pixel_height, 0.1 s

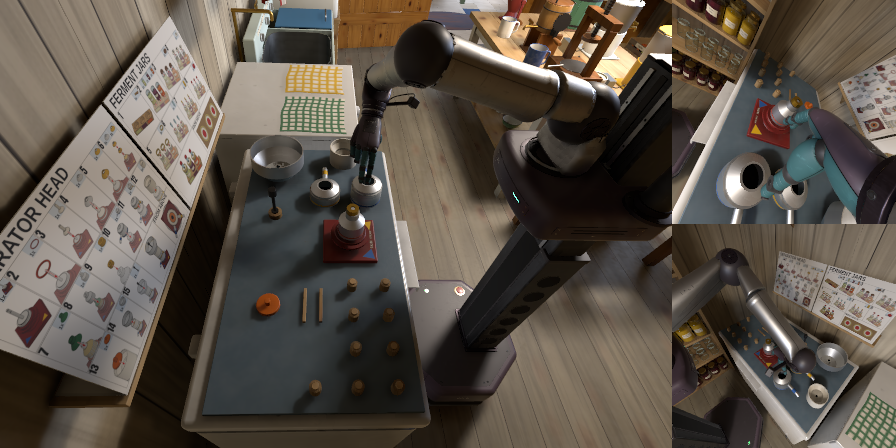R 116 637 744, -3 99 -10, -23 -10 -97, 96, tips 15 -12 123, 23 105 125, 6 106 125, -10 40 66, -22 39 60. Base. Camera 801, 3 77 64, 100 -4 0

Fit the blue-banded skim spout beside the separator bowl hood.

R368167143499457500500t500500500i500501500m500500500r500500500l500500500 B500500500
